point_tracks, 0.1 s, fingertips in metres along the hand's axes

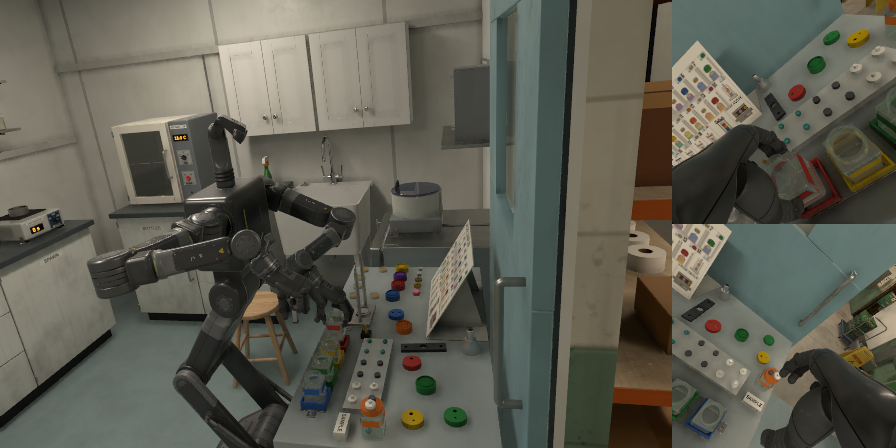R -85 223 1145, 10 94 32, 97 -3 -23, 68, tips 15 5 124, 24 88 125, 6 88 125, -10 40 66, -22 39 59. L -1 312 1502, 11 94 32, -97 3 25, 49, tips 15 -13 124, 24 -78 125, 6 -78 125, -10 -43 56, -22 -42 51. Base. Camera 867, -10 -94 -32
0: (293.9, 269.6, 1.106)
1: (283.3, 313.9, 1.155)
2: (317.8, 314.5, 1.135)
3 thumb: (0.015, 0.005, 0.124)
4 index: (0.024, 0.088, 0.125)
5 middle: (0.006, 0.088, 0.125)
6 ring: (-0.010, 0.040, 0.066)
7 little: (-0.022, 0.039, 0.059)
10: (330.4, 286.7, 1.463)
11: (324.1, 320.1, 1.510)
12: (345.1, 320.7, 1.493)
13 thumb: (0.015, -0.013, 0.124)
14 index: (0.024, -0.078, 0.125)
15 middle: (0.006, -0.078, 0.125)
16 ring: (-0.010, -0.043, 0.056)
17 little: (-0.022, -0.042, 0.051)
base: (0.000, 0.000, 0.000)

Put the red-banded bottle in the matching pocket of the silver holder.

0: (293.8, 269.5, 1.106)
1: (283.3, 313.9, 1.155)
2: (317.8, 314.4, 1.135)
4 index: (0.024, 0.089, 0.125)
6 ring: (-0.010, 0.040, 0.065)
7 little: (-0.021, 0.039, 0.059)
10: (331.0, 287.8, 1.464)
11: (326.8, 321.2, 1.509)
12: (343.1, 321.7, 1.496)
13 thumb: (0.015, -0.028, 0.122)
14 index: (0.023, -0.071, 0.124)
15 middle: (0.005, -0.071, 0.124)
16 ring: (-0.011, -0.042, 0.056)
17 little: (-0.021, -0.041, 0.052)
